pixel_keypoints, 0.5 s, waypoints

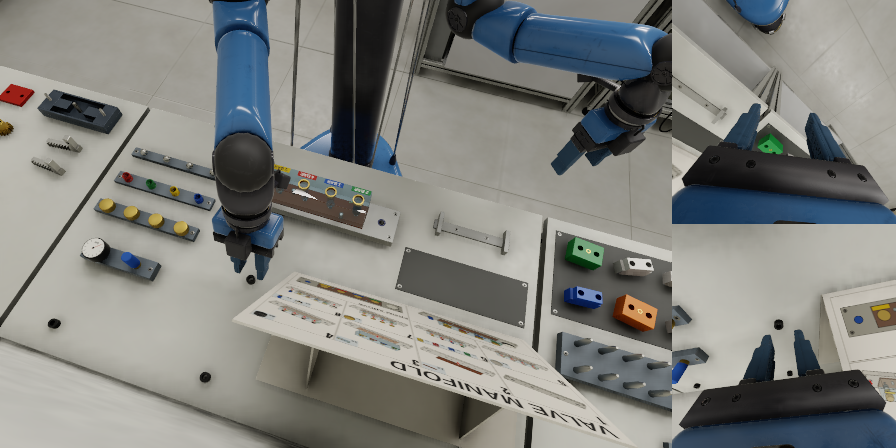R -143 72 655, -12 67 73, 95 28 -10, 30. L 442 -115 706, -3 44 90, 95 -25 16, 64. Base. Camera 1534, 3 -44 -90

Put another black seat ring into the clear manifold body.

R409500522399564517426577517 L784337500 B500500500
